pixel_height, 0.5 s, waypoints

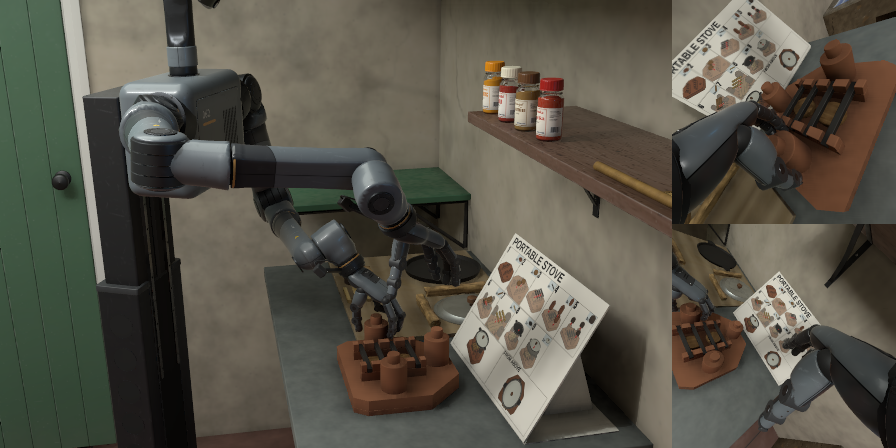R 130 530 1296, 0 100 0, 79 0 61, 96, tips 17 -13 122, 29 106 123, 6 107 125, -18 107 121. L 68 764 1612, 0 100 1, -93 0 37, 60, tips 17 -8 124, 27 -85 125, 6 -85 125, -13 -40 64. Base. Camera 845, -1 31 95, 100 3 0

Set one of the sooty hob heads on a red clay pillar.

R416283315t500500500i500500500m500500500r500500500 L375321096500500500498t500499500i500500500m500500500r500500501 B500500500
